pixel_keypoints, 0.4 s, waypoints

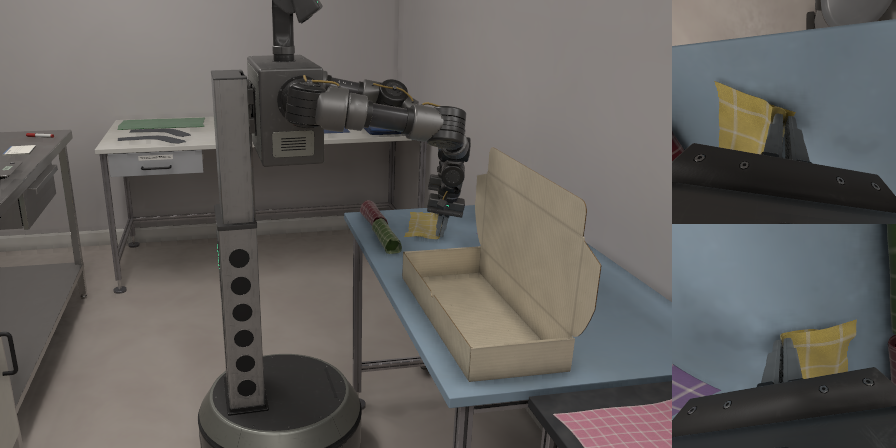R 333 26 2153, -12 88 45, -98 -18 8, 2. L 364 -46 2356, -16 95 29, 98 18 -8, 6. Base. Camera 776, -1 -94 -34

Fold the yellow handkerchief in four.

R605455499610506497595505499 L604425499609475498595474500 B500500500
